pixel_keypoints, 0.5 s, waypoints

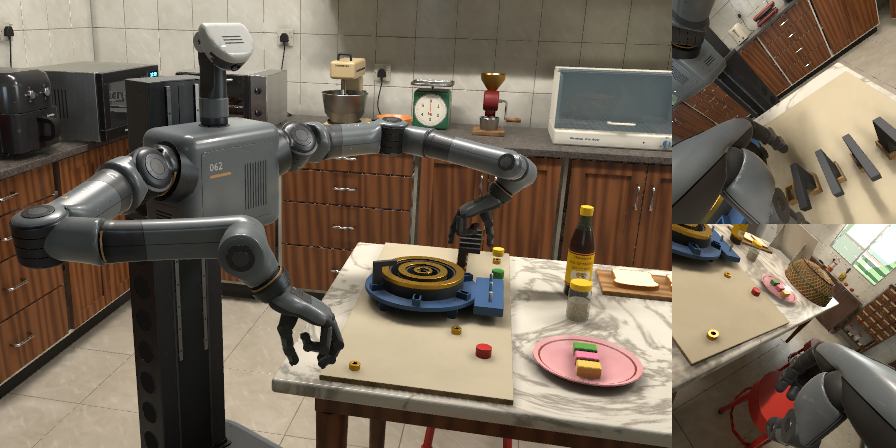R -46 220 1177, -2 96 29, 100 0 8, 30, tips 17 23 123, 26 70 125, 6 70 124, -13 40 66. L 351 43 1845, -3 96 29, 100 5 -5, 57, tips 17 4 124, 28 -96 125, 6 -44 75, -13 -40 67. Base. Camera 681, 2 -96 -29

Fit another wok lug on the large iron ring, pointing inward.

R472596500455696500487695500t500500500i500500500m500500500r500500500 L635471504642537504620535504t500486500i499511500m500500499r500500499 B500500500
